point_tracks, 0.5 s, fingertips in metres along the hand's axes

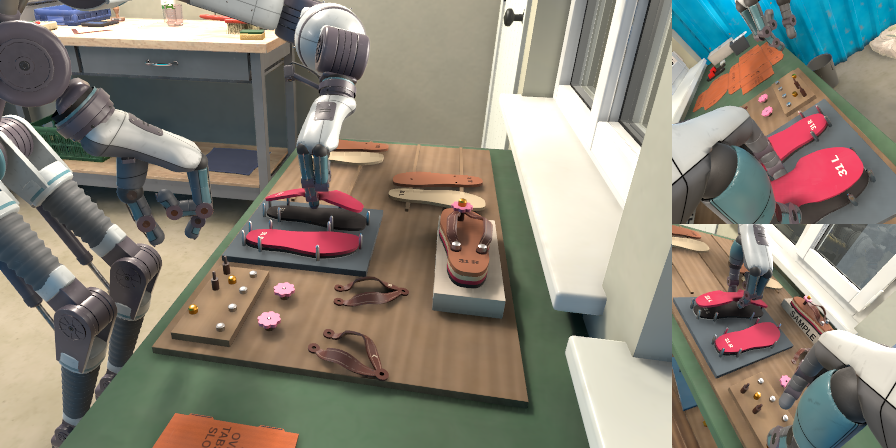R -211 6 690, -1 88 47, 95 -14 28, 12, tips 22 35 153, 23 81 155, 8 55 93. L -32 -55 944, 0 89 46, 19 -45 87, 12, tips 22 -34 153, 24 -80 155, 9 -54 91. Base. Camera 464, 0 -88 -47
0: (159.0, 139.5, 0.633)
1: (160.1, 229.5, 0.685)
2: (185.4, 225.9, 0.694)
3 thumb: (0.022, 0.035, 0.153)
4 index: (0.023, 0.081, 0.155)
5 middle: (0.008, 0.055, 0.093)
10: (315.8, 126.5, 0.889)
11: (318.8, 188.5, 0.958)
12: (314.8, 195.7, 0.929)
13 thumb: (0.022, -0.034, 0.153)
14 index: (0.024, -0.080, 0.155)
15 middle: (0.009, -0.054, 0.091)
base: (0.000, 0.000, 0.000)

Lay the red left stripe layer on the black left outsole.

0: (159.0, 139.5, 0.633)
1: (160.0, 229.4, 0.685)
2: (185.5, 225.8, 0.694)
3 thumb: (0.022, 0.035, 0.154)
10: (316.2, 139.1, 0.899)
11: (319.2, 199.7, 0.967)
12: (315.4, 206.9, 0.940)
13 thumb: (0.022, -0.035, 0.153)
14 index: (0.024, -0.079, 0.154)
15 middle: (0.008, -0.054, 0.091)
